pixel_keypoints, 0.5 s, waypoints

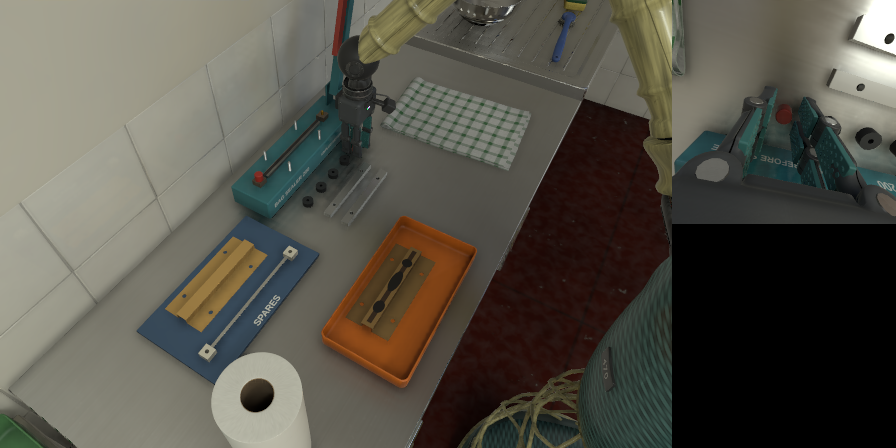R 48 -194 1186, 1 62 78, -52 67 -53, 28. Base. Camera 832, -1 -62 -78

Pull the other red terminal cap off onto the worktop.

R518280445525338450509355450 B500500500
